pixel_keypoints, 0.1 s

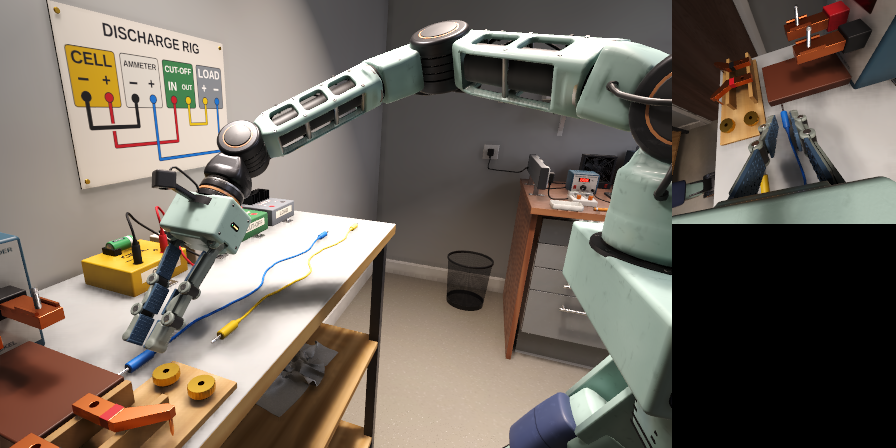R -224 128 452, -30 86 -41, -91 -14 38, 24. Base. Camera 298, 2 -96 -30

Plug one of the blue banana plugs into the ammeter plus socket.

R359532497328670497302656497 B500500500
